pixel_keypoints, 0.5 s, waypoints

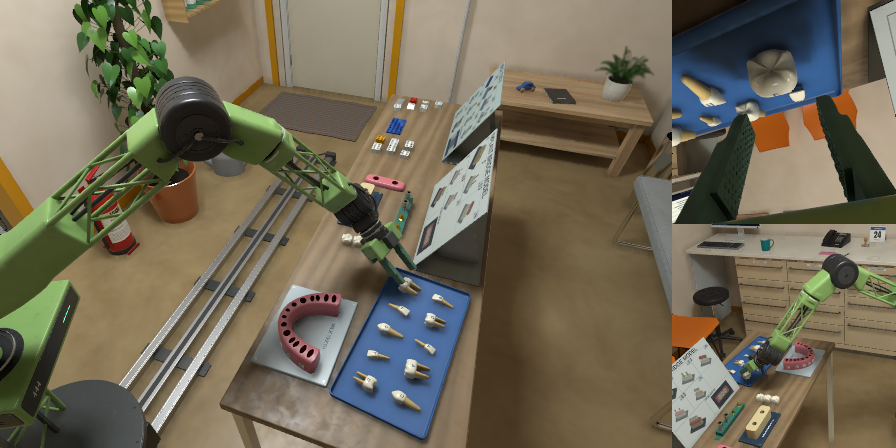R 192 137 1113, 62 78 11, 58 -55 60, 52. Base. Camera 913, 0 -74 -68

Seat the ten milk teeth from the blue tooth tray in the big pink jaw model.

R543541527562604525575580523 B500500500
